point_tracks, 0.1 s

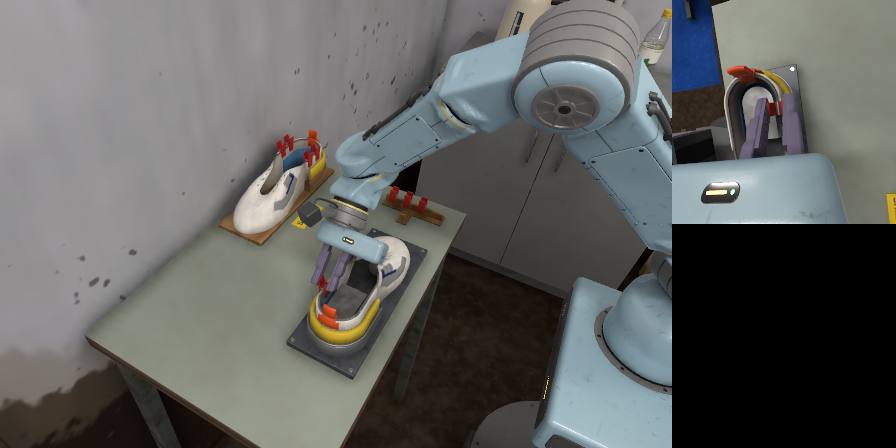R -23 83 709, -37 93 0, -88 -35 33, 16. Camera 638, 5 -74 -67
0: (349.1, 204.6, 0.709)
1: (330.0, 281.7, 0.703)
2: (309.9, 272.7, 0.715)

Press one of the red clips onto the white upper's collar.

0: (348.9, 205.0, 0.709)
1: (334.3, 284.1, 0.701)
2: (305.8, 271.3, 0.718)
